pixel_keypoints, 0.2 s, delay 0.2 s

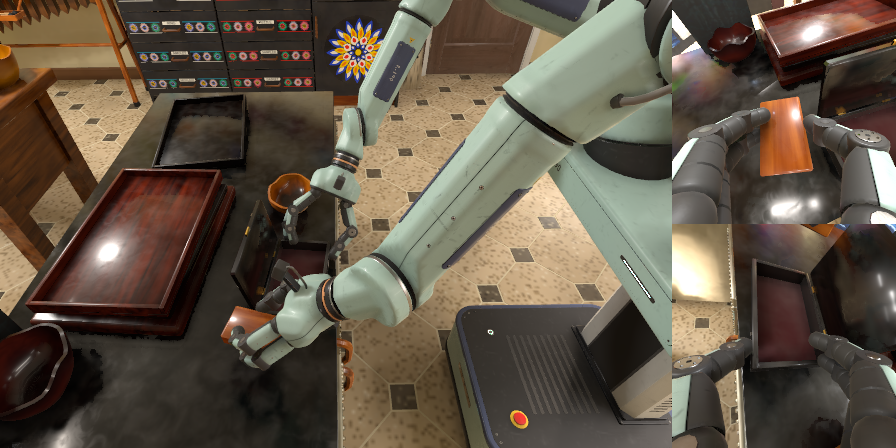R -51 42 870, -38 93 2, -93 -38 -3, 80, tips 0 -53 177, 15 42 178, -15 58 177. L -134 165 641, -72 34 61, 32 -62 71, 47, tips 0 36 176, 15 -26 176, -15 -40 178. Camera 686, -1 -71 -70

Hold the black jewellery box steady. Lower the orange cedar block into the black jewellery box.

R495454505495538504459518507t500501500i500505500m500492501 L507568611462585579453618599t500491498i500500500m500515497
